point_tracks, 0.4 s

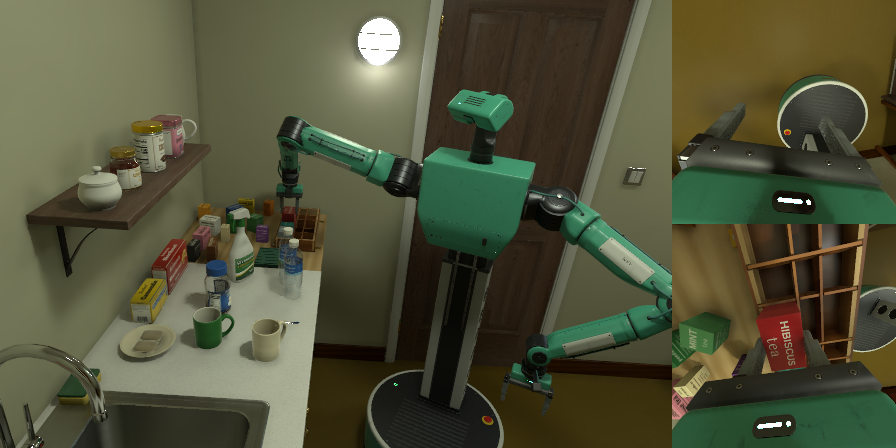R -206 -57 2062, -6 91 40, 100 7 0, 53. L 584 558 1454, -6 91 41, -89 -23 39, 110. Base. Camera 1804, 6 -91 -41
0: (288.9, 184.5, 2.014)
1: (280.1, 209.6, 2.062)
2: (296.6, 210.7, 2.062)
10: (531.0, 372.0, 1.405)
11: (500.8, 394.3, 1.480)
12: (544.5, 410.2, 1.429)
base: (0.000, 0.000, 0.000)

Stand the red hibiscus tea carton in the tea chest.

0: (289.0, 187.5, 2.019)
1: (281.1, 212.6, 2.068)
2: (295.8, 213.6, 2.068)
10: (531.0, 372.1, 1.405)
11: (500.8, 394.4, 1.480)
12: (544.5, 410.3, 1.428)
